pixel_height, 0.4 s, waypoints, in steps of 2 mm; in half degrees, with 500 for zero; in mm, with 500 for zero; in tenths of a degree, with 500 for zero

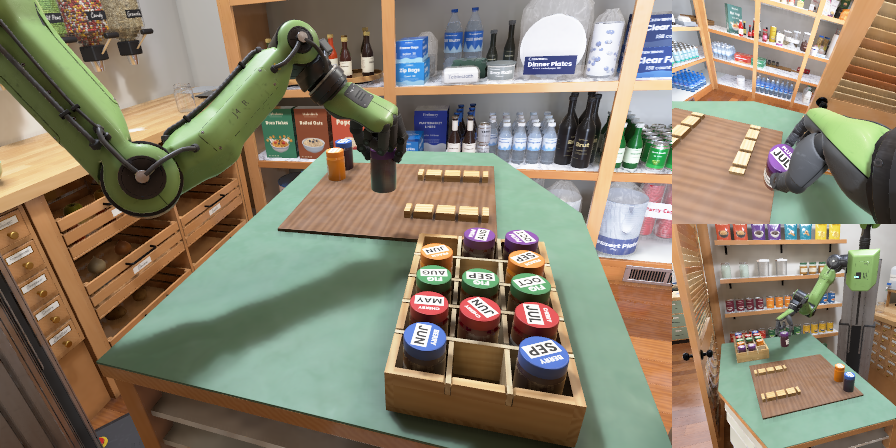R 62 228 689, 16 94 30, 88 0 -47, 23, tips 15 21 124, 14 73 125, 7 45 62, -10 43 55. Base. Camera 1293, -4 46 89, 100 8 0

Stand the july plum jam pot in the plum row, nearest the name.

R435178533499557500485t501517496i502482496m500500500r500500500 B500500500
